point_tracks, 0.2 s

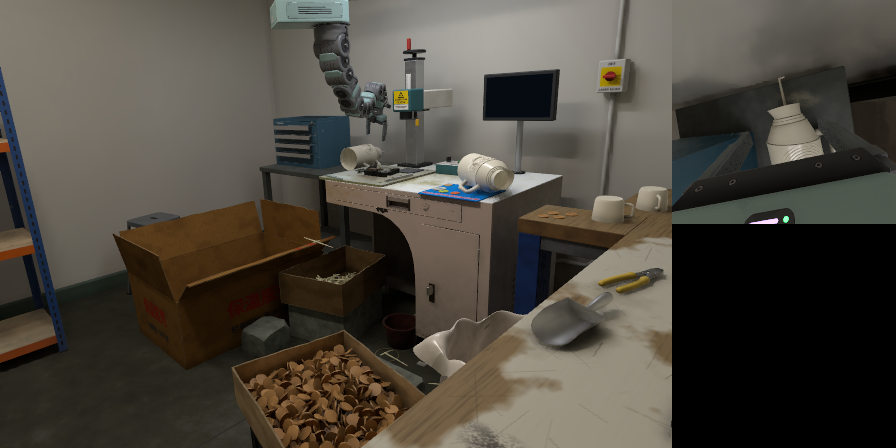R 241 -536 2766, -1 78 62, 72 44 -54, 110. Base. Camera 1154, -5 -96 -27
0: (376.2, 116.2, 2.692)
1: (366.6, 131.0, 2.801)
2: (383.1, 138.2, 2.731)
base: (0.000, 0.000, 0.000)

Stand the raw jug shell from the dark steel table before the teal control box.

0: (376.2, 118.6, 2.699)
1: (366.7, 133.3, 2.808)
2: (383.1, 140.5, 2.738)
